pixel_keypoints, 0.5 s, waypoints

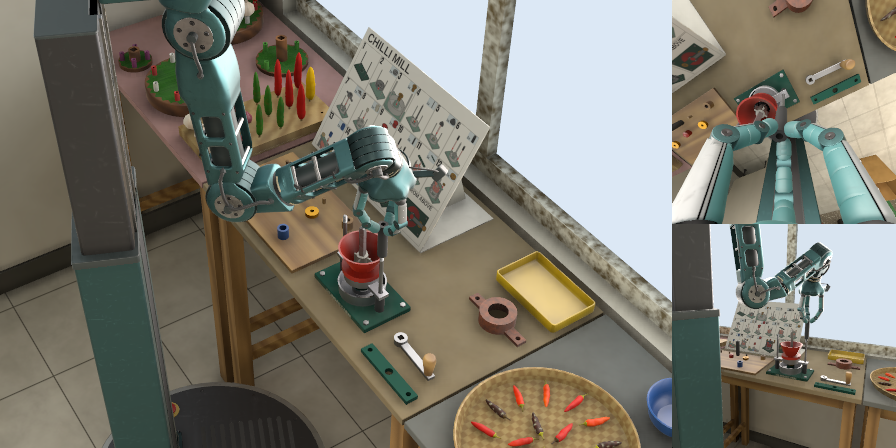R 88 2 1983, 0 72 70, -44 63 -64, 12, tips 0 -17 152, 8 5 151, -15 8 151. Base. Camera 1590, 0 -73 -68

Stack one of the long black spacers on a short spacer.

R549454515550521512545531516t500509496i492495495m511495494
